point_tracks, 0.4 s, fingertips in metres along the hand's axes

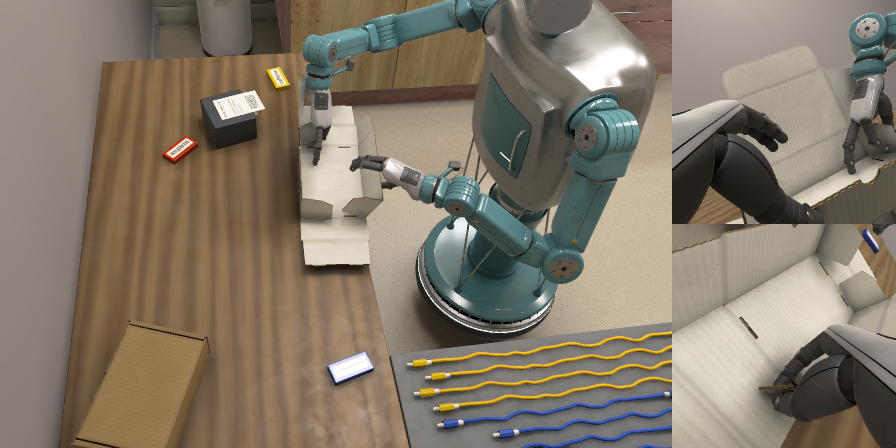R -50 -238 1628, -21 40 89, 11 92 -39, 38, tips 11 46 122, 18 58 121, 0 141 110. L 80 -113 1450, -63 3 78, 70 45 55, 82, tips 16 2 124, 22 -95 125, 4 -96 126. Base. Camera 1940, 6 -62 -79
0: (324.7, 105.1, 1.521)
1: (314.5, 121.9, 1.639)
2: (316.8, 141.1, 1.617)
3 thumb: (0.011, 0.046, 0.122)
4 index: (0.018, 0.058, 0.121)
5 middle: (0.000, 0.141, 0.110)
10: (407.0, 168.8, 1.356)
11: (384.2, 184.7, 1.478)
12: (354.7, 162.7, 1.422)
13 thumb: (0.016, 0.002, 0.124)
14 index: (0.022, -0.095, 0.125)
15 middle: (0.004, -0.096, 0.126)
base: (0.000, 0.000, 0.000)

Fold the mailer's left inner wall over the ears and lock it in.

0: (323.2, 114.3, 1.536)
1: (314.8, 127.5, 1.655)
2: (316.1, 142.6, 1.643)
3 thumb: (0.021, 0.068, 0.111)
4 index: (0.020, 0.039, 0.112)
5 middle: (-0.005, 0.127, 0.120)
10: (398.9, 168.7, 1.354)
11: (379.9, 184.9, 1.477)
12: (348.5, 163.3, 1.426)
13 thumb: (0.016, 0.001, 0.125)
